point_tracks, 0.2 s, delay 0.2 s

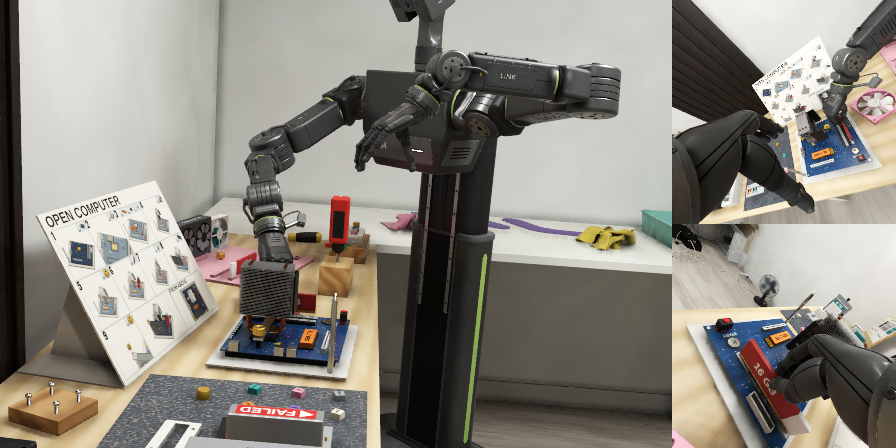R -107 134 1485, -1 99 13, 31 12 -94, 0, tips 18 33 103, 19 47 106, 5 42 105, -8 33 48, -18 34 44. L 90 -105 1352, -7 98 20, 97 2 24, 81, tips 13 10 103, 18 -89 104, 3 -90 105, -11 -90 102, -24 -88 86. Base. Camera 513, 6 -98 -20
0: (281.2, 230.5, 1.470)
1: (279.9, 289.5, 1.495)
2: (282.4, 291.6, 1.476)
3: (0.018, 0.033, 0.103)
4: (0.019, 0.047, 0.106)
5: (0.005, 0.042, 0.105)
6: (-0.008, 0.033, 0.048)
7: (-0.018, 0.034, 0.044)
10: (390.4, 97.6, 1.328)
11: (411.3, 165.9, 1.364)
12: (358.0, 163.8, 1.340)
13: (0.013, 0.010, 0.103)
14: (0.018, -0.089, 0.104)
15: (0.003, -0.090, 0.105)
16: (-0.011, -0.090, 0.102)
17: (-0.024, -0.088, 0.086)
base: (0.000, 0.000, 0.000)

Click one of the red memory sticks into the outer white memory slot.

0: (280.5, 234.3, 1.469)
1: (279.7, 293.0, 1.495)
2: (282.0, 295.3, 1.476)
3: (0.021, 0.076, 0.069)
4: (0.014, 0.021, 0.090)
5: (0.002, 0.019, 0.086)
7: (-0.018, 0.034, 0.043)
10: (390.4, 97.6, 1.328)
11: (411.4, 165.9, 1.364)
12: (358.1, 163.9, 1.340)
